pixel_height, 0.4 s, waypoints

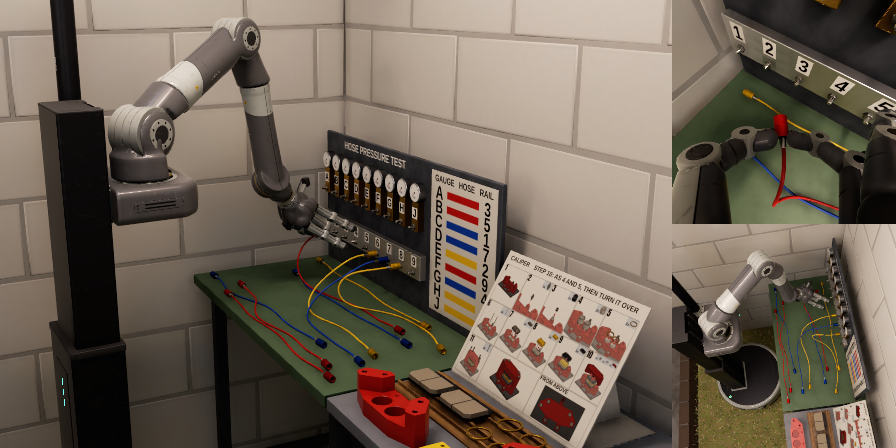R -61 690 2496, 43 71 56, 82 -5 -57, 9, tips 0 -19 159, 30 114 166, 0 13 161, -30 113 167. Base. Camera 830, 0 26 97, 100 1 0

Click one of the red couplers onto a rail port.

R327235146501534501491t500512493i500501499m500482489r500503498 B500500500
